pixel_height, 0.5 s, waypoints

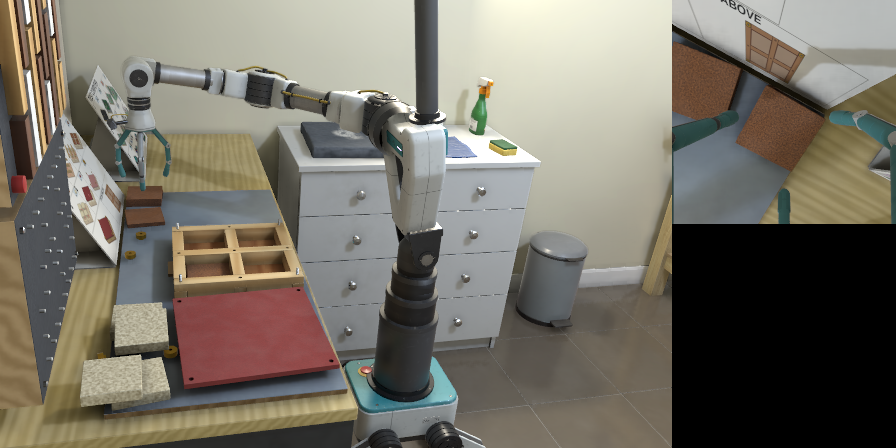R -496 706 1716, 0 100 0, -21 0 98, 120, tips 0 -66 200, 57 34 199, -58 33 199. Base. Camera 784, 3 43 90, 100 -7 0

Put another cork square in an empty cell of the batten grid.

R144190037500500500499t500500500i500500500m500500500 B500500500
